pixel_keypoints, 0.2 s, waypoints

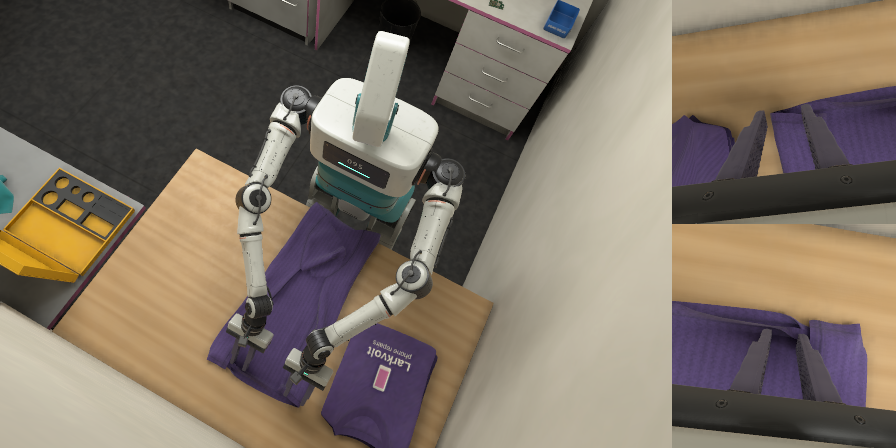R -297 428 1580, -31 76 56, -88 -46 13, 32. L -119 506 1504, -29 73 61, -88 -46 13, 44. Base. Camera 2456, 8 -41 -91

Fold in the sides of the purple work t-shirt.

R408677502404725492390712492 L469721500 B501500500
